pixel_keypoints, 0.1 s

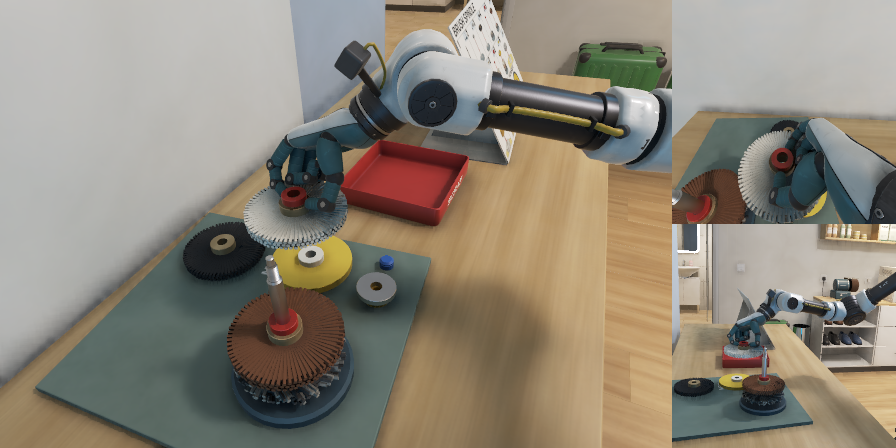R -53 -24 538, -32 93 19, -75 -37 55, 21, tips 16 21 107, 17 70 108, 6 45 63, -10 43 56, -22 42 51. Base. Camera 1250, -6 -78 -62

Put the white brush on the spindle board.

R492371595471500601459490583t501515494i502485493m500500500r500500500l500500500 B500500500
